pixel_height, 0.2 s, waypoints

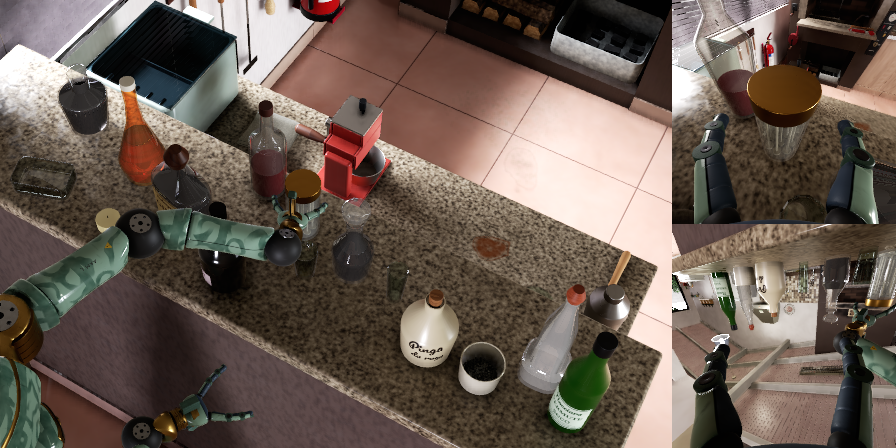R -126 1519 721, 86 5 51, -51 0 86, 83, tips 0 -50 96, 0 50 97. L -23 1486 1106, 15 42 90, 99 0 -16, 83, tips 0 50 96, 0 -49 97. Camera 1630, 3 81 58, 100 -3 0

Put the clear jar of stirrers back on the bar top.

R234391111t500500500i500500500 L297202174497503500500t500500500i500499500
